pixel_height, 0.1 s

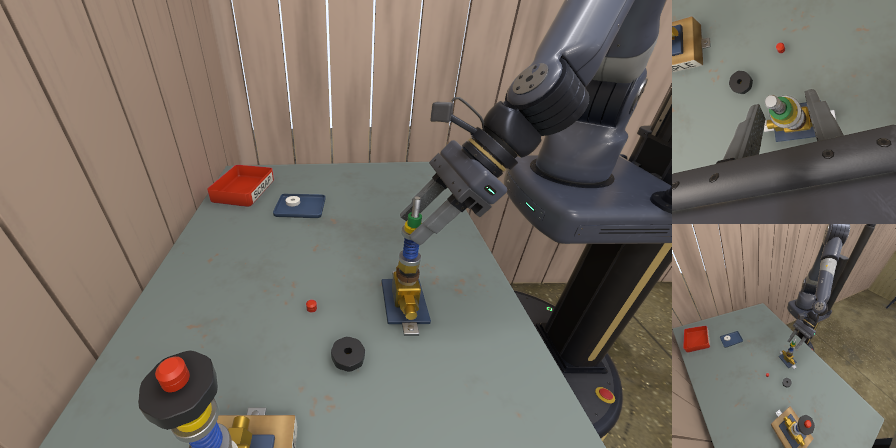R 109 281 408, -63 77 -5, -9 0 100, 46. Base. Camera 444, -1 56 83, 100 3 0

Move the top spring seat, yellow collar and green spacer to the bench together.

R414223163500500500462 B500500500
